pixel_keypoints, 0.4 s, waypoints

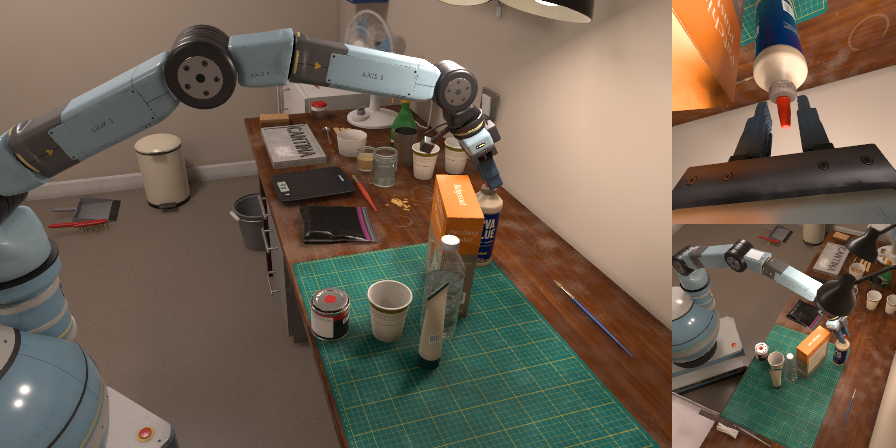R 322 -97 1023, 50 71 50, -9 -53 85, 32. Camera 678, 0 -85 -53

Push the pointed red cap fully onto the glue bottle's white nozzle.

R632355497
